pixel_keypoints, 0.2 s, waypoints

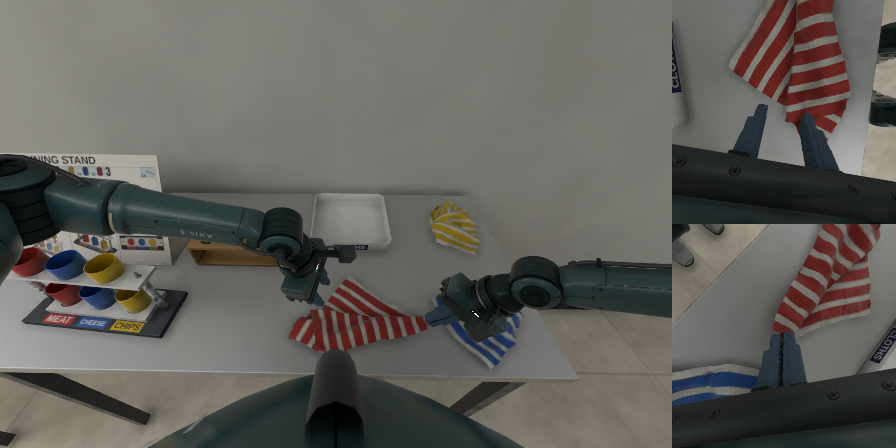R 202 197 525, -45 53 72, -75 -66 1, 2. L -31 142 535, 24 62 75, -25 79 -57, 36. Base. Head 0 43. Camera 577, 0 -73 -68

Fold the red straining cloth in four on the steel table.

R645613500600647500591633500 L480535559488598548497566546
